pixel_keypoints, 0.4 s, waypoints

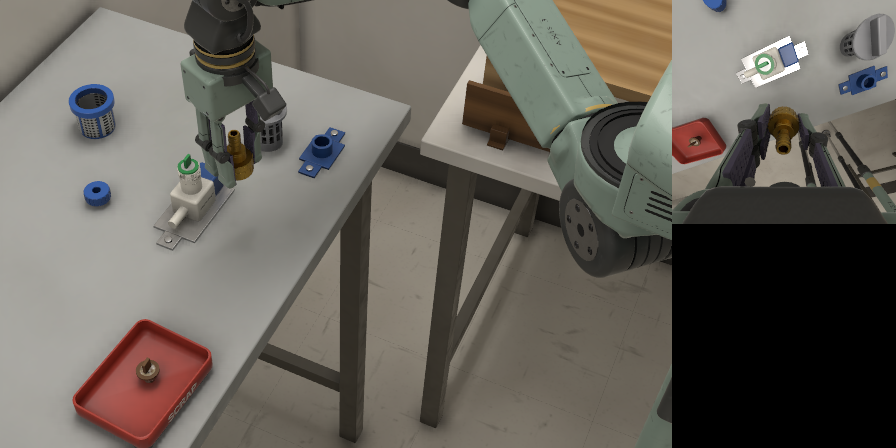R -115 -78 1202, 0 67 74, 75 -49 44, 35. Camera 1820, 0 -67 -75

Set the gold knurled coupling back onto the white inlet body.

R345252514351380519361365508
